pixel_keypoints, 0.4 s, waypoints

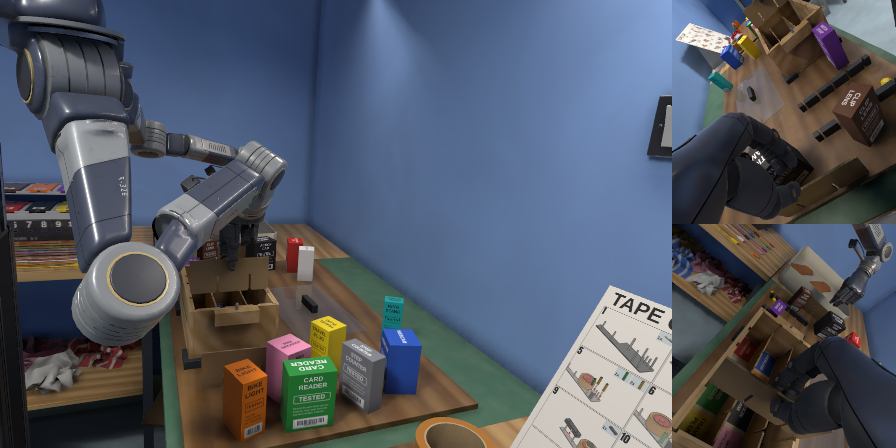R -203 74 869, -11 95 28, -39 -31 87, 0, tips 15 40 124, 24 53 126, 6 53 125, -10 43 56, -22 41 51. L -290 13 1392, -4 99 15, -38 -16 91, 14, tips 15 -32 124, 24 -61 125, 6 -61 125, -10 -40 66, -22 -38 59. Base. Camera 462, 8 -97 -22

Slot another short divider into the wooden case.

R399504513396593513394586512t502514495i499494498m499492496r500500500l501500500 L406468507404522510407527504t500500500i500500499m500500499r500500500l500500500 B500500500
